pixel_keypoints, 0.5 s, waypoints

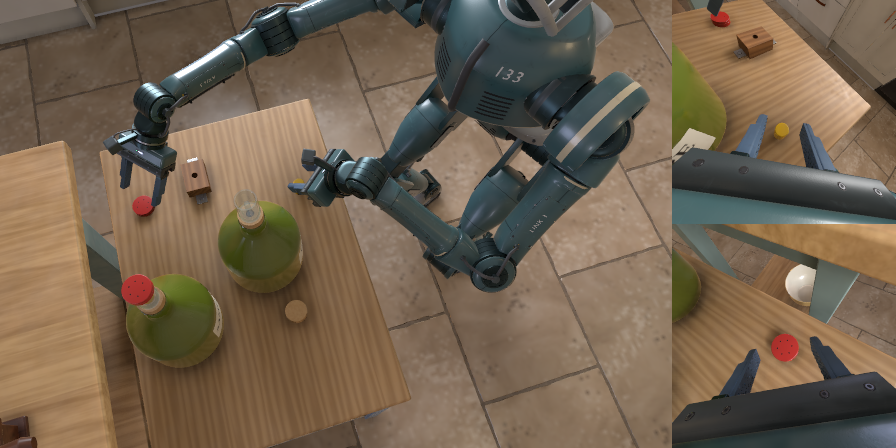R -412 -69 1194, -32 78 54, -87 -47 17, 70. L -72 -97 1178, -61 -7 79, 52 -79 32, 47. Base. Camera 1144, 1 -36 -93

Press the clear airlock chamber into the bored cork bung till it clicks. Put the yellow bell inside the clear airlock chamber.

R314399527321481526291457524 L496438536469421532455451535 B499500500
